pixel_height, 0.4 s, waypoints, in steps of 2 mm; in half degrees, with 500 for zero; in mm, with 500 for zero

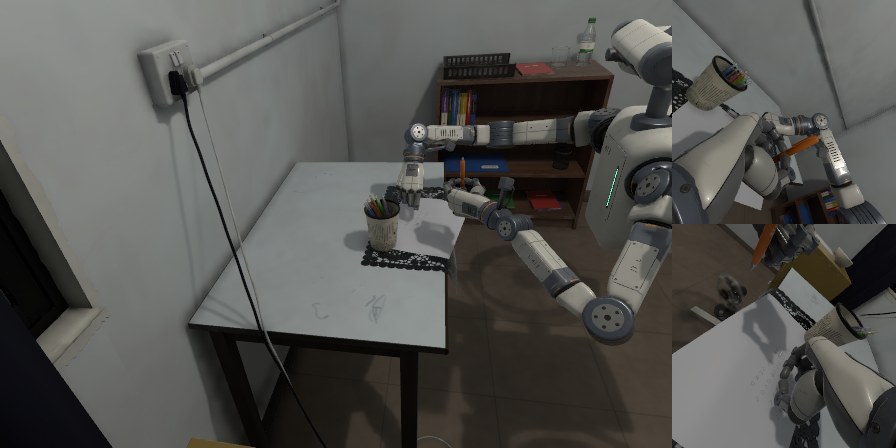R 180 663 1099, -1 100 0, -27 0 -96, 0, tips 18 36 106, 20 50 107, 6 45 64, -10 42 57, -22 41 52. L 286 530 1004, 19 -6 98, 98 -7 -20, 0, tips 19 -35 106, 19 -55 108, 6 -45 63, -10 -43 56, -22 -42 51. Camera 1439, -5 53 84, 100 9 0

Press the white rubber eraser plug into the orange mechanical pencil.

R416206390500500500500t500504498i500496498r500500500l500500500 L461179455501500500501t501488494i502512492m500500500r500500500l500500500
